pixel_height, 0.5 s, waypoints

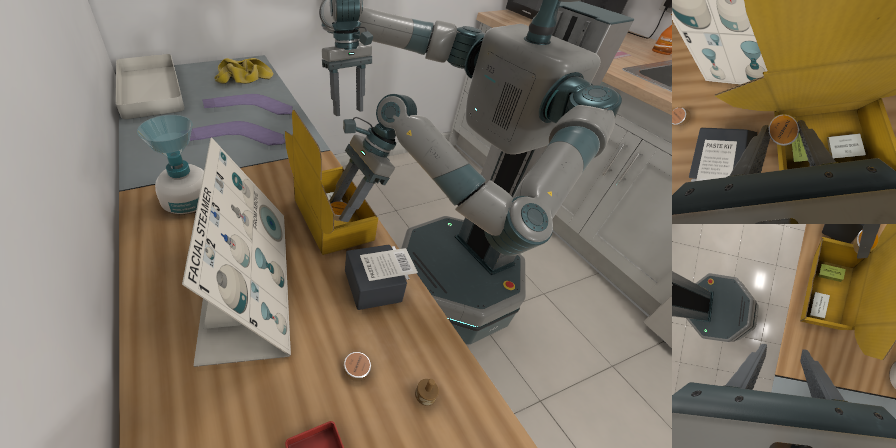R 53 524 1021, 7 98 -16, -90 0 -43, 63. L 31 612 689, -42 89 -19, -40 1 92, 53. Base. Camera 742, 2 69 72, 100 -3 0

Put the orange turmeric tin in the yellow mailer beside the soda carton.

R347108219500500500501 L321206059501503501491 B500500500
